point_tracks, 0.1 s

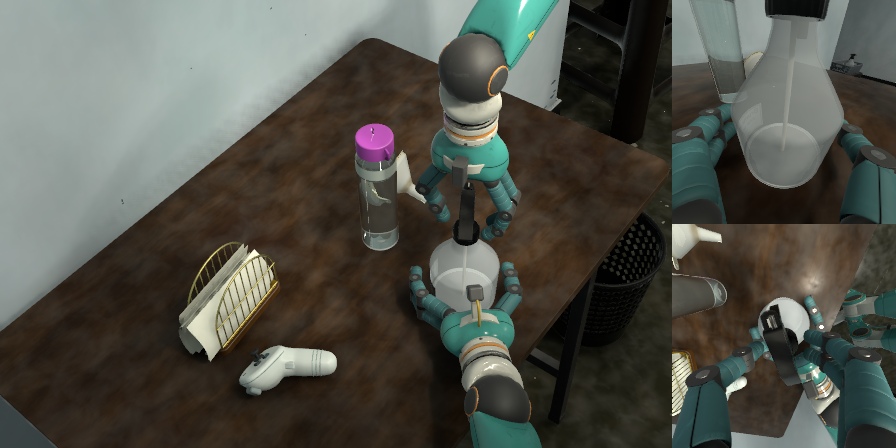R 164 -7 1083, 9 67 74, 92 23 -32, 43, tips 0 -31 145, 12 29 146, -12 29 146. L 171 72 1173, -5 -58 81, 99 -11 -2, 106, tips 0 62 146, 12 -61 147, -12 -61 147. Camera 963, -8 -67 -74
0: (468.7, 147.0, 0.995)
1: (441.7, 211.4, 1.093)
2: (490.6, 223.1, 1.073)
3: (0.000, -0.031, 0.145)
4: (0.012, 0.029, 0.146)
5: (-0.012, 0.029, 0.146)
10: (477.9, 336.8, 1.075)
11: (508.0, 270.6, 1.172)
12: (415.0, 281.0, 1.174)
13: (0.000, 0.062, 0.146)
14: (0.012, -0.061, 0.147)
15: (-0.012, -0.061, 0.147)

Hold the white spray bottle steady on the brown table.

0: (468.7, 146.7, 0.994)
1: (441.2, 211.1, 1.093)
2: (490.9, 223.1, 1.073)
4: (0.012, 0.029, 0.147)
5: (-0.012, 0.029, 0.147)
10: (478.6, 336.6, 1.075)
11: (509.9, 270.2, 1.172)
12: (413.6, 281.3, 1.173)
13: (0.000, 0.065, 0.146)
14: (0.012, -0.063, 0.147)
15: (-0.012, -0.063, 0.147)
